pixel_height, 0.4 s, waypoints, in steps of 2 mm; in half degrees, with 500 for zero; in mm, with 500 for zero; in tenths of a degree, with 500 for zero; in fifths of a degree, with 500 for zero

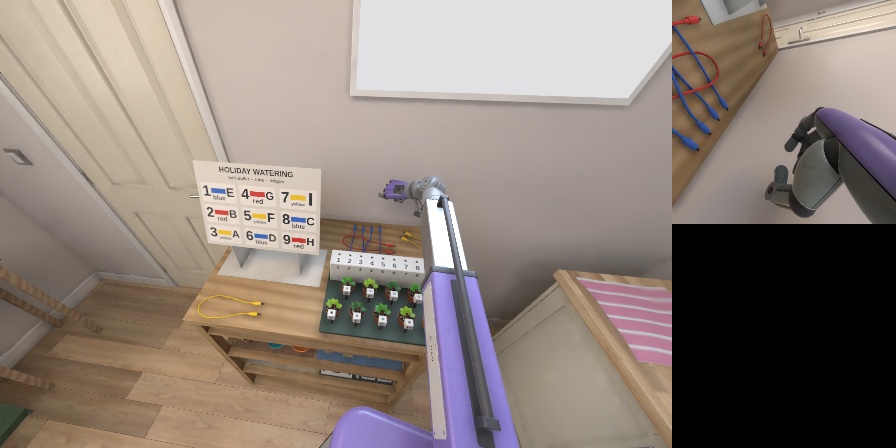R 233 580 784, 13 76 64, -96 -7 28, 7, tips 17 30 104, 18 66 105, 7 36 87, -9 31 78, -18 32 70. Base. Head 18 43. Camera 1686, 0 68 74, 100 0 0

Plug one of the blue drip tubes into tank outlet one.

R384201539503488496499t500500500i500500500m499500500r500500500l500500499 B500500500
